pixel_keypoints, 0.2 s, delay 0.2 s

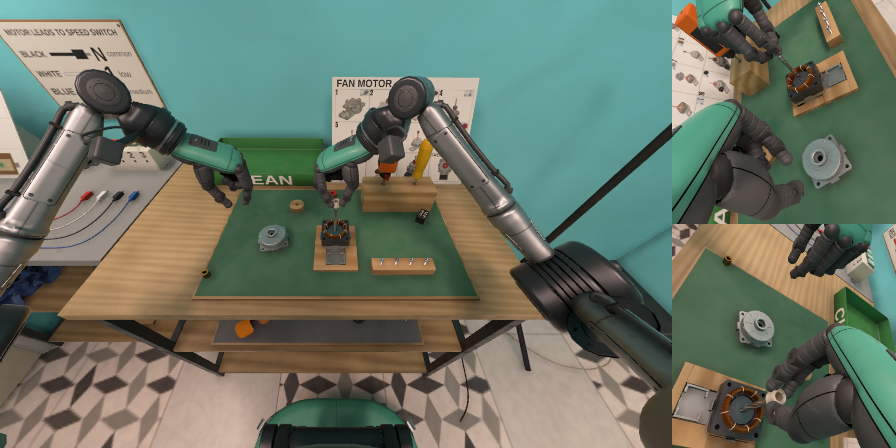R -1 -49 458, 0 67 74, -98 -16 14, 8, tips 15 33 124, 24 55 126, 7 57 125, -10 42 59, -21 40 53. L -201 -47 450, 0 67 74, -97 18 -17, 7, tips 15 -31 125, 16 -62 125, 7 -44 74, -10 -41 66, -22 -39 60. Base. Head 0 39. Camera 454, 0 -68 -74

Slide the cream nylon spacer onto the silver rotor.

R501389530503469523494467519t502507498i499495498m500498499r500499501l501500501 L376381500395465501405462499t500500500i500500500m500500500r500500500l500500500 B500500500
